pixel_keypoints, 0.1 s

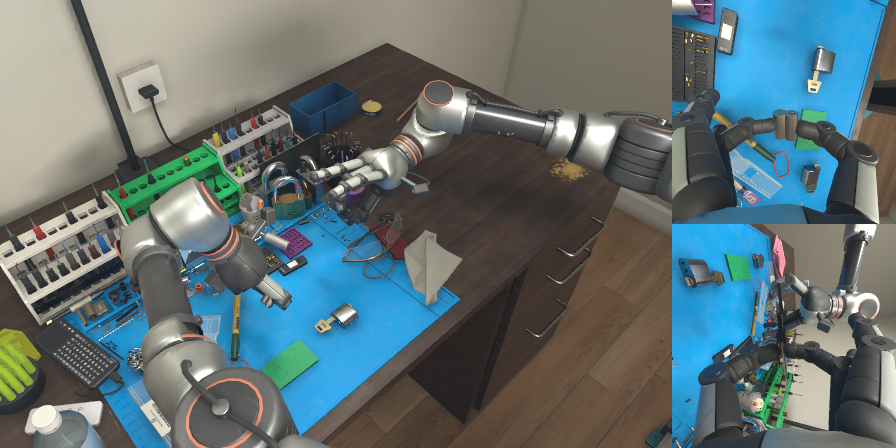R 3 -18 924, -71 65 -26, -22 -56 -80, 2, tips 0 -13 129, 23 78 145, 0 6 130, -23 85 143. L -105 119 905, 38 57 72, 71 32 -63, 19, tips 0 21 128, 23 -78 145, 0 -16 131, -23 -78 145. Base. Camera 1555, -2 -70 -71

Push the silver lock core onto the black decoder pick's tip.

R550415500502487498500478502t500507497i500501500m500486489r500504497 L394551491449603490439597482t500492496i500500500m500515491r500500500
